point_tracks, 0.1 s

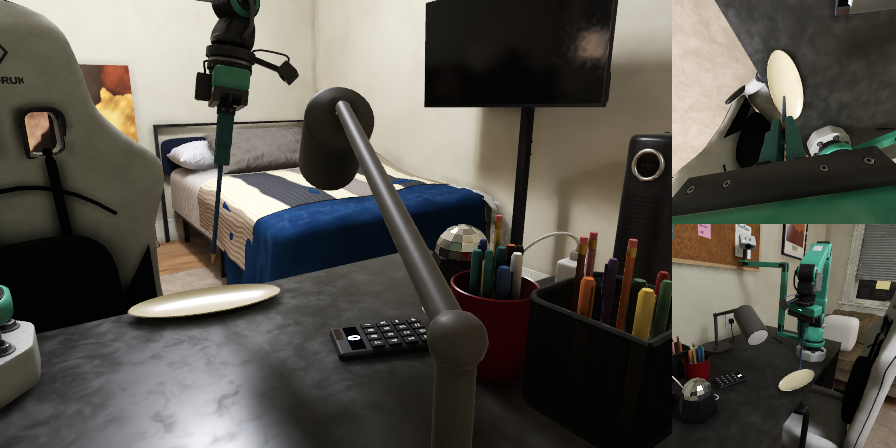R -168 -99 681, -12 98 13, 32 16 -94, 6. Camera 300, -2 -97 -25
0: (228.4, 72.5, 0.666)
1: (220.4, 155.7, 0.693)
2: (221.9, 156.1, 0.669)

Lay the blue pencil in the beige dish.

0: (196.3, 90.6, 0.665)
1: (185.6, 173.2, 0.686)
2: (186.1, 173.6, 0.661)
